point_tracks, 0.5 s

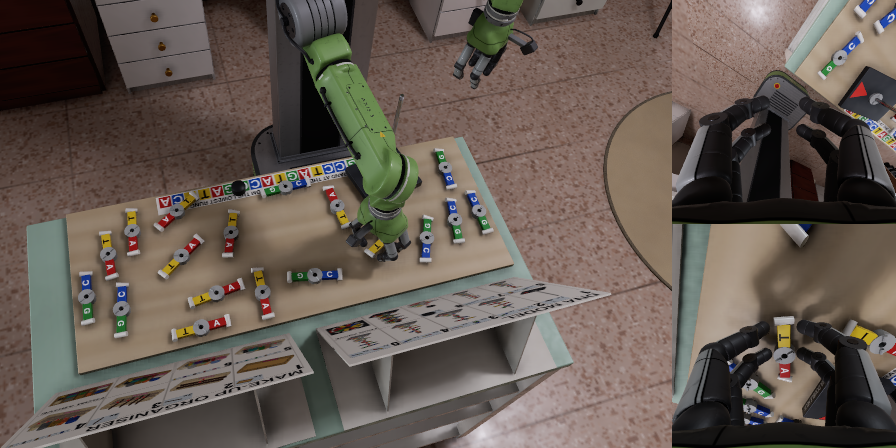R 85 39 1170, -1 47 88, -72 -62 31, 29, tips 18 -23 146, 18 22 146, -18 23 147, -18 -23 147. L 288 -316 1208, -10 47 88, -63 65 -42, 32, tips 18 24 146, 18 -24 146, -18 -24 146, -18 24 146. Base. Camera 1063, 6 -49 -87
0: (382.2, 213.6, 1.064)
1: (386.3, 249.9, 1.162)
2: (368.1, 234.6, 1.178)
3: (0.018, -0.023, 0.146)
4: (0.018, 0.022, 0.146)
5: (-0.018, 0.023, 0.147)
6: (-0.018, -0.023, 0.147)
10: (492.6, 26.8, 1.102)
11: (466.6, 77.7, 1.197)
12: (479.8, 64.1, 1.219)
13: (0.018, 0.024, 0.146)
14: (0.018, -0.024, 0.146)
15: (-0.018, -0.024, 0.146)
16: (-0.018, 0.024, 0.146)
base: (0.000, 0.000, 0.000)

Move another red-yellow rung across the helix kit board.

0: (383.8, 208.0, 1.047)
1: (388.3, 245.7, 1.145)
2: (368.7, 229.4, 1.161)
3: (0.018, -0.024, 0.146)
4: (0.018, 0.024, 0.146)
5: (-0.018, 0.024, 0.146)
6: (-0.018, -0.024, 0.147)
10: (492.4, 26.6, 1.102)
11: (466.5, 77.6, 1.197)
12: (479.7, 64.0, 1.219)
14: (0.018, -0.024, 0.147)
15: (-0.018, -0.024, 0.147)
